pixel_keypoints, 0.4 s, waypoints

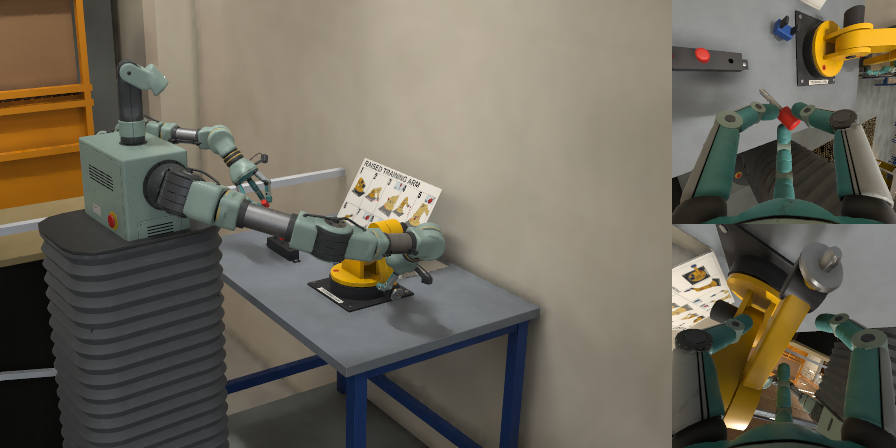R 128 121 2381, -44 33 84, -84 17 -51, 80, tips 0 -48 147, 42 24 147, -42 24 147. L -222 -68 2704, 58 82 -2, 70 -50 -51, 19, tips 0 19 146, 13 -8 145, -16 -9 146. Base. Camera 1059, 1 -94 -34

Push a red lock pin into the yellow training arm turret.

R568545500561560501530570499t500500500i499500500m500500500 L407423504434463508429471502t500497499i500500500m503503498
